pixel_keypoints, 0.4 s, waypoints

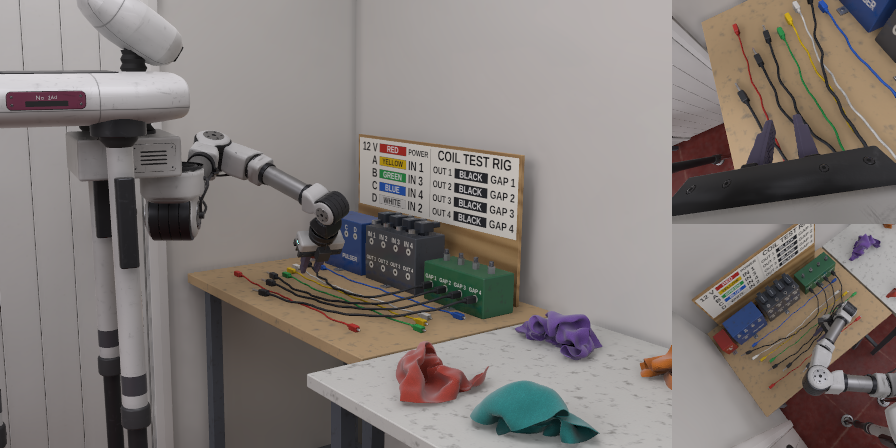R -64 107 2205, -24 64 73, 93 -7 37, 26. Base. Camera 617, 0 -98 -19

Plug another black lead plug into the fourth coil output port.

R454527528427576516441571523 B500500500
